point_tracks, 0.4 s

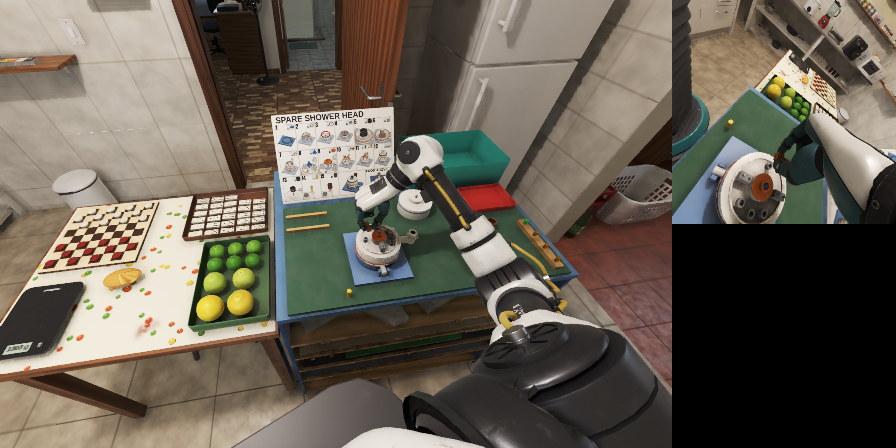R 86 5 721, 0 68 73, -99 10 -10, 1, tips 15 35 124, 17 58 125, 6 44 64, -10 41 57, -21 40 51. Base. Camera 701, 0 -68 -73
0: (372.9, 189.1, 0.633)
1: (372.0, 224.5, 0.722)
2: (364.2, 225.4, 0.719)
3: (0.015, 0.035, 0.124)
4: (0.017, 0.058, 0.125)
5: (0.006, 0.044, 0.064)
6: (-0.010, 0.041, 0.057)
7: (-0.021, 0.040, 0.051)
base: (0.000, 0.000, 0.000)

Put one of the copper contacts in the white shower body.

0: (383.3, 187.0, 0.675)
1: (381.2, 220.7, 0.764)
2: (374.1, 221.4, 0.762)
3: (0.016, 0.045, 0.121)
4: (0.018, 0.048, 0.122)
5: (0.006, 0.045, 0.063)
6: (-0.010, 0.044, 0.056)
7: (-0.022, 0.042, 0.051)
